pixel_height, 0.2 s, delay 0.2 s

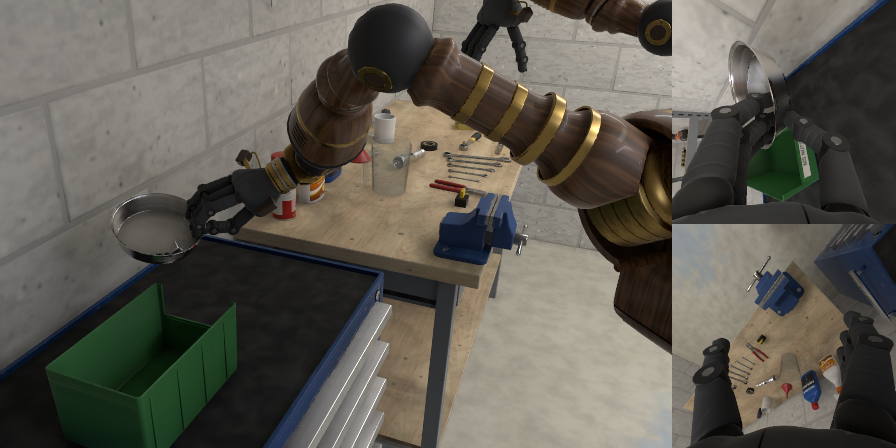R 342 251 1316, 0 100 0, -92 0 -40, 126, tips 0 -75 145, 23 74 147, 0 74 147, -23 74 147. L -220 453 935, -84 51 -16, 39 79 46, 0, tips 0 8 143, 23 -13 147, 0 -7 148, -23 -12 146. Camera 639, 1 43 90, 100 -2 0

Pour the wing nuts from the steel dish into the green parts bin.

R493066389500500500500 L186232190520482514500t500482491i500512494m500516492r500512494
